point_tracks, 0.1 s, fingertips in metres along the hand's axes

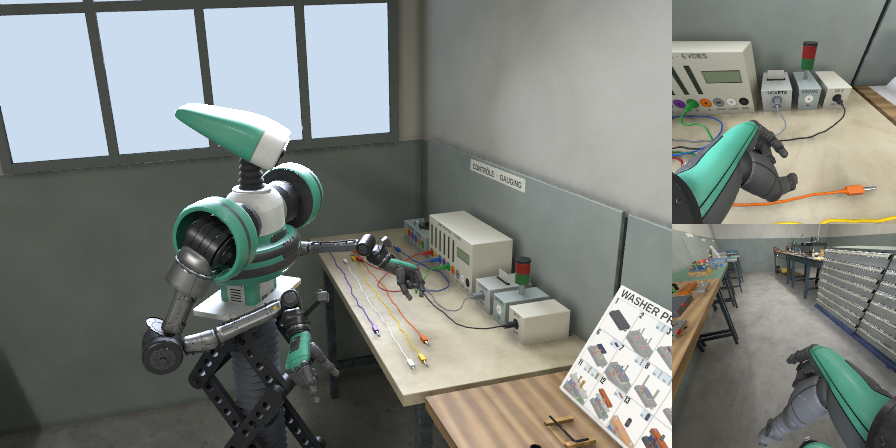R -24 381 1325, 59 81 3, -37 30 -88, 72, tips 15 -12 123, 15 106 124, 6 43 74, -10 40 66, -22 39 60. L 251 225 1783, 28 92 -28, -90 16 -40, 14, tips 15 -26 124, 15 -68 125, 7 -43 74, -10 -40 66, -21 -39 60. Base. Camera 850, -5 -95 -30
0: (294.6, 343.9, 1.321)
1: (332.2, 374.1, 1.365)
2: (317.0, 395.7, 1.284)
3 thumb: (0.015, -0.012, 0.123)
4 index: (0.015, 0.106, 0.124)
5 middle: (0.006, 0.043, 0.074)
6 ring: (-0.010, 0.040, 0.066)
7 little: (-0.022, 0.039, 0.060)
10: (402.2, 258.4, 1.816)
11: (409.5, 294.9, 1.777)
12: (418.7, 292.7, 1.790)
13 thumb: (0.015, -0.026, 0.124)
14 index: (0.015, -0.068, 0.125)
15 middle: (0.007, -0.043, 0.074)
16 ring: (-0.010, -0.040, 0.066)
17 little: (-0.021, -0.039, 0.060)
base: (0.000, 0.000, 0.000)

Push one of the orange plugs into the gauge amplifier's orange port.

0: (294.5, 343.9, 1.321)
1: (332.1, 374.1, 1.365)
2: (317.0, 395.7, 1.284)
4 index: (0.016, 0.106, 0.124)
7 little: (-0.021, 0.039, 0.060)
10: (406.4, 265.3, 1.773)
11: (410.3, 303.2, 1.733)
12: (420.7, 301.5, 1.741)
17 little: (-0.021, -0.039, 0.059)
